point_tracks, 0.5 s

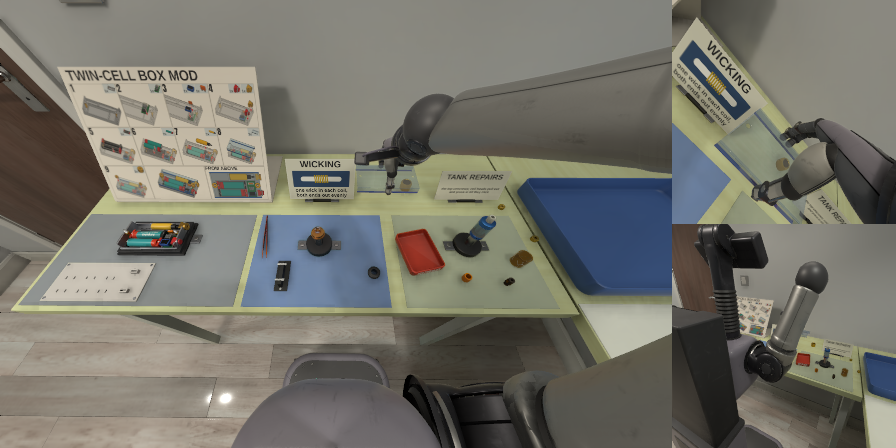R 109 -103 480, 0 57 82, 1 -82 57, 65, tips 13 0 105, 20 78 105, 5 78 105, -8 36 47. Base. Camera 456, 0 -58 -82
0: (398.6, 122.6, 0.381)
1: (388.3, 189.8, 0.456)
2: (383.4, 161.8, 0.504)
3: (0.013, 0.000, 0.105)
4: (0.020, 0.078, 0.105)
5: (0.005, 0.078, 0.105)
6: (-0.008, 0.036, 0.047)
base: (0.000, 0.000, 0.000)

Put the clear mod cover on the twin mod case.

0: (398.4, 122.6, 0.380)
1: (387.6, 187.2, 0.459)
2: (383.6, 163.9, 0.499)
3: (0.014, 0.013, 0.105)
4: (0.019, 0.070, 0.105)
5: (0.005, 0.073, 0.105)
base: (-0.044, 0.136, 0.000)
